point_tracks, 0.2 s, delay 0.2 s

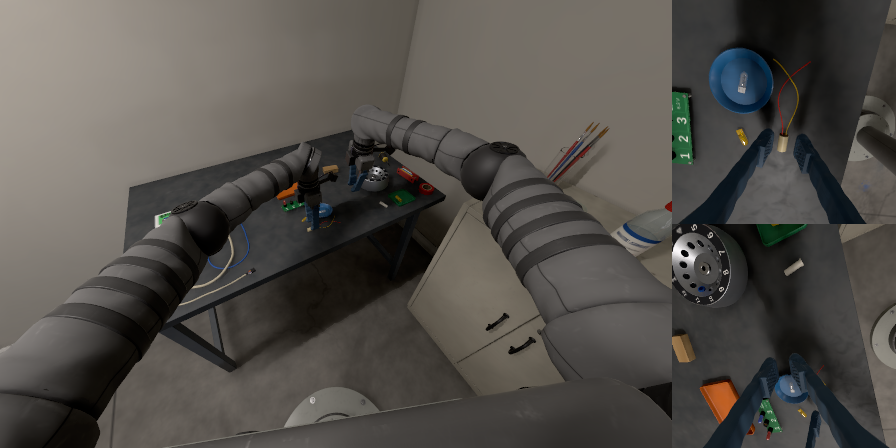R 66 -142 813, -8 53 85, 33 82 -47, 15. L -83 -8 808, 0 68 73, 45 65 -61, 27. Camera 626, 0 -68 -73
0: (359.0, 158.5, 0.711)
1: (351.4, 180.4, 0.821)
2: (355.0, 187.5, 0.805)
10: (309.0, 195.1, 0.721)
11: (314.4, 225.2, 0.794)
12: (309.4, 216.7, 0.823)

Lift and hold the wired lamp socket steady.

0: (359.0, 158.5, 0.711)
1: (351.4, 180.4, 0.821)
2: (355.0, 187.5, 0.804)
10: (309.6, 198.2, 0.730)
11: (314.7, 227.6, 0.803)
12: (309.5, 219.1, 0.832)
